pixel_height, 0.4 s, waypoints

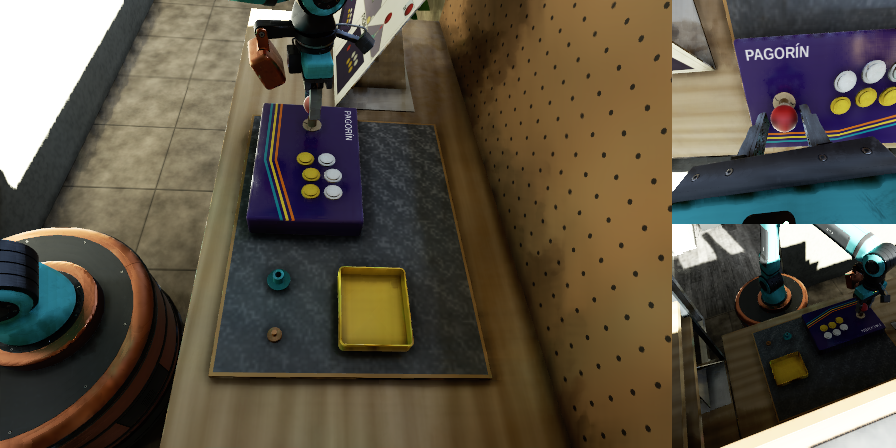R -8 483 603, 0 100 0, 18 0 -98, 44. Camera 600, 6 83 56, 100 -8 0

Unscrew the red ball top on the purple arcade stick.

R312103116500546500500
